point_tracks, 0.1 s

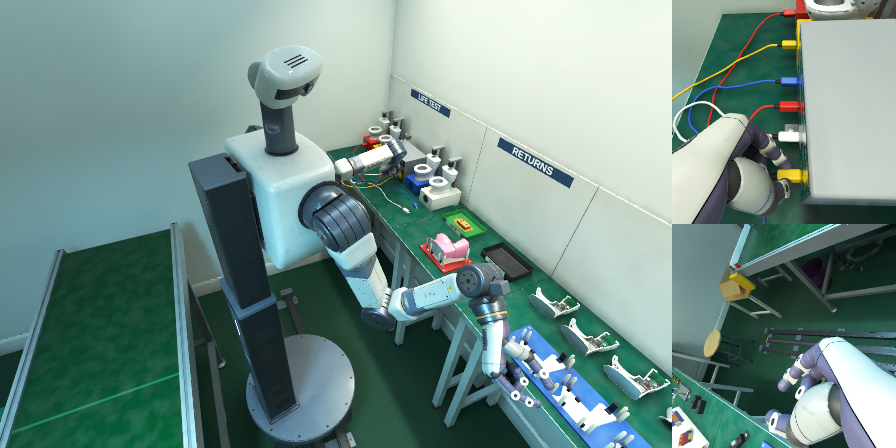R 369 304 635, 73 60 -32, -66 73 -16, 12, tips 15 28 124, 15 66 125, 6 43 74, -10 41 66, -22 39 59. L 285 -230 1630, 51 55 66, 64 26 -72, 0, tips 8 -40 122, 16 -59 126, 7 -46 63, -10 -43 56, -22 -42 51. Base. Camera 894, -2 -78 -63
0: (481.5, 344.1, 0.673)
1: (544.1, 384.1, 0.637)
2: (534.1, 398.2, 0.632)
3: (0.015, 0.028, 0.124)
4: (0.015, 0.066, 0.125)
5: (0.006, 0.043, 0.074)
6: (-0.010, 0.041, 0.066)
7: (-0.022, 0.039, 0.059)
10: (385.5, 155.9, 1.551)
11: (398.0, 173.7, 1.623)
12: (394.7, 173.1, 1.637)
13: (0.008, -0.040, 0.122)
14: (0.016, -0.059, 0.126)
15: (0.007, -0.046, 0.063)
16: (-0.010, -0.043, 0.056)
17: (-0.022, -0.042, 0.051)
base: (0.000, 0.000, 0.000)

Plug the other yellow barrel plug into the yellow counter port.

0: (482.5, 344.4, 0.674)
1: (545.0, 384.3, 0.638)
2: (534.9, 398.6, 0.633)
6: (-0.010, 0.041, 0.065)
7: (-0.021, 0.039, 0.060)
10: (386.1, 156.4, 1.553)
11: (399.0, 174.3, 1.622)
12: (395.8, 173.6, 1.637)
13: (0.019, -0.070, 0.107)
14: (0.023, -0.022, 0.106)
15: (0.007, -0.045, 0.063)
17: (-0.021, -0.041, 0.051)
